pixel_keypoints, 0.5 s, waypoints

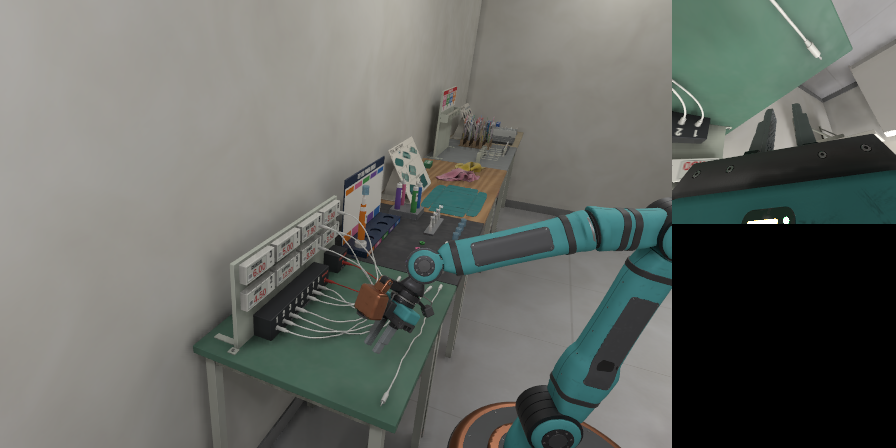R 91 288 1061, -53 84 4, 51 37 -78, 24. Base. Camera 795, 5 -92 -39

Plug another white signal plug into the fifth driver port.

R584639481555705449573718458 B500500500
